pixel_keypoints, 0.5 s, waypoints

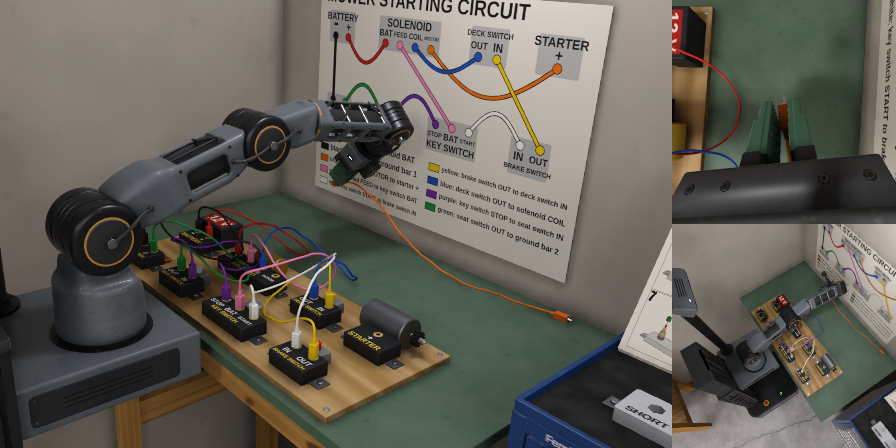R 10 -108 1532, -56 52 64, 60 -27 75, 12. Base. Camera 1448, 4 -94 -35

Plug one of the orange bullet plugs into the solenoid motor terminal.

R510361471485437448486432446
